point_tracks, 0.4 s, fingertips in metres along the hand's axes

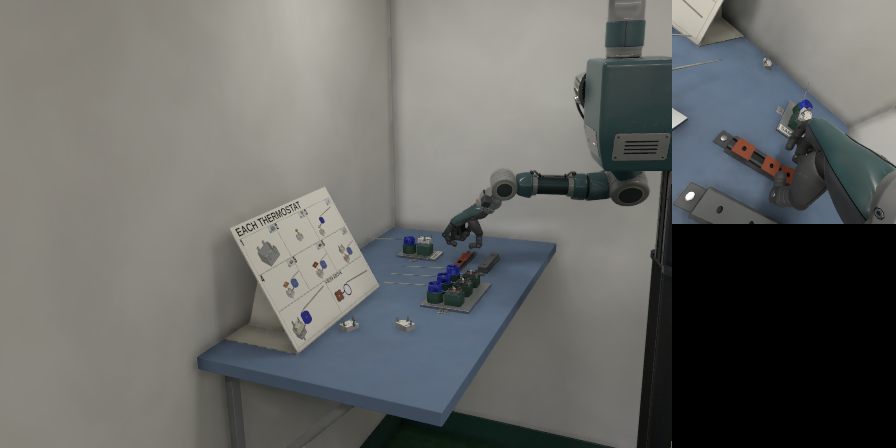R 365 71 1921, 3 96 28, -88 -11 46, 20, tips 17 22 106, 17 71 107, 6 43 74, -10 40 66, -22 39 60. Base. Camera 642, -5 -96 -27
0: (463.1, 207.4, 1.888)
1: (468.8, 248.6, 1.911)
2: (455.3, 246.9, 1.930)
3 thumb: (0.017, 0.022, 0.106)
4 index: (0.017, 0.071, 0.107)
5 middle: (0.006, 0.043, 0.074)
6 ring: (-0.010, 0.040, 0.066)
7 little: (-0.022, 0.039, 0.060)
base: (0.000, 0.000, 0.000)

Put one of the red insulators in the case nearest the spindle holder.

0: (463.4, 213.7, 1.893)
1: (469.1, 254.7, 1.917)
2: (455.5, 252.9, 1.936)
4 index: (0.017, 0.072, 0.107)
5 middle: (0.007, 0.043, 0.074)
6 ring: (-0.010, 0.040, 0.067)
7 little: (-0.021, 0.039, 0.060)
